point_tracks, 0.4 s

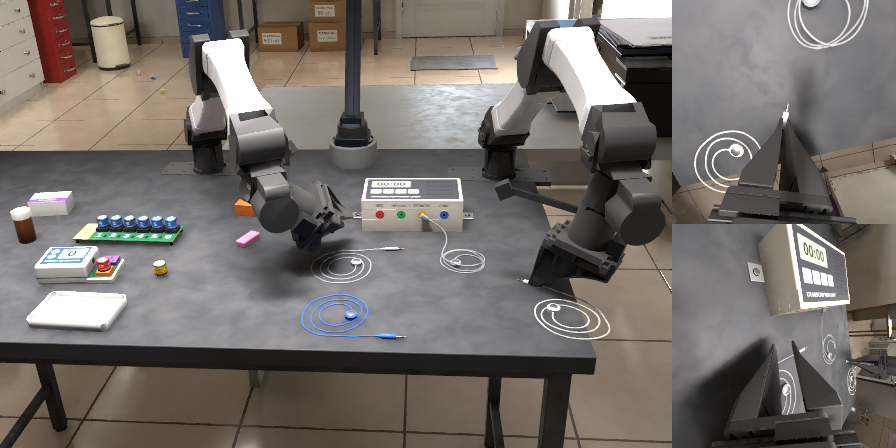R 11 -11 1208, 76 40 51, 63 -67 -39, 20. L 292 79 1073, -21 84 49, 55 -31 77, 5. Camera 569, -4 -90 -44
0: (284.0, 185.2, 1.146)
1: (334.3, 224.6, 1.216)
2: (349.4, 208.3, 1.200)
10: (564.8, 206.9, 1.014)
11: (537.4, 273.8, 1.083)
12: (531.6, 280.2, 1.064)

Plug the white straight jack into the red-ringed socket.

0: (284.0, 185.3, 1.146)
1: (334.3, 224.7, 1.216)
2: (349.4, 208.4, 1.200)
10: (562.2, 196.8, 1.006)
11: (534.2, 265.6, 1.073)
12: (529.2, 270.4, 1.057)
